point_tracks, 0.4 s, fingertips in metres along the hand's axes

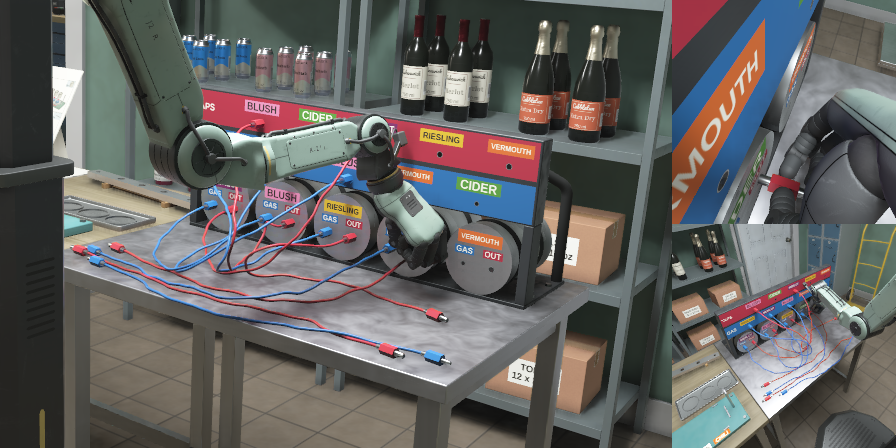R 141 63 1780, -7 71 70, 77 48 -41, 2, tips 22 40 129, 25 69 132, 8 52 83, -13 49 74. Base. Camera 558, 7 -96 -25
0: (420.9, 210.2, 1.697)
1: (407.6, 254.9, 1.785)
2: (417.3, 260.8, 1.776)
3 thumb: (0.022, 0.040, 0.129)
4 index: (0.025, 0.069, 0.132)
5 middle: (0.008, 0.052, 0.083)
6 ring: (-0.013, 0.049, 0.074)
base: (0.000, 0.000, 0.000)

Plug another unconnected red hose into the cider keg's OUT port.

0: (422.7, 209.3, 1.703)
1: (409.8, 254.0, 1.791)
2: (418.6, 259.4, 1.782)
3 thumb: (0.025, 0.050, 0.124)
4 index: (0.026, 0.059, 0.127)
5 middle: (0.008, 0.052, 0.081)
6 ring: (-0.013, 0.050, 0.071)
